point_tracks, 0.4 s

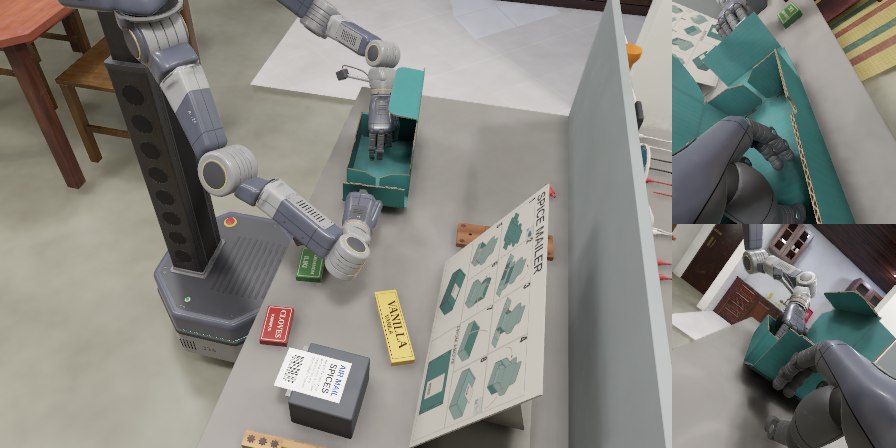R 50 -19 1282, 13 15 98, 15 -98 13, 28, tips 15 25 124, 24 68 126, 7 68 125, -10 40 66, -21 39 60. L 104 -195 1481, 2 71 71, 2 -71 71, 43, tips 13 -15 124, 25 -74 126, 6 -72 126, -10 -41 66, -22 -39 60. Base. Camera 942, -1 -70 -72
0: (351.8, 204.9, 1.164)
1: (355.5, 225.1, 1.278)
2: (358.5, 204.3, 1.285)
3: (0.015, 0.025, 0.124)
4: (0.024, 0.068, 0.126)
5: (0.007, 0.068, 0.125)
6: (-0.010, 0.040, 0.066)
7: (-0.021, 0.039, 0.060)
10: (376.2, 108.9, 1.396)
11: (374.3, 140.7, 1.503)
12: (375.1, 155.6, 1.458)
13: (0.013, -0.015, 0.124)
14: (0.025, -0.074, 0.126)
15: (0.006, -0.072, 0.126)
16: (-0.010, -0.041, 0.066)
17: (-0.022, -0.039, 0.060)
base: (0.000, 0.000, 0.000)

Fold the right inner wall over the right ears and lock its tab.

0: (355.0, 200.4, 1.170)
1: (358.6, 218.6, 1.286)
2: (361.4, 197.7, 1.290)
7: (-0.021, 0.039, 0.059)
10: (376.0, 114.7, 1.412)
11: (374.0, 144.6, 1.522)
12: (374.8, 161.0, 1.474)
13: (0.015, -0.011, 0.126)
14: (0.024, -0.076, 0.126)
15: (0.006, -0.071, 0.126)
16: (-0.009, -0.041, 0.066)
17: (-0.021, -0.039, 0.060)
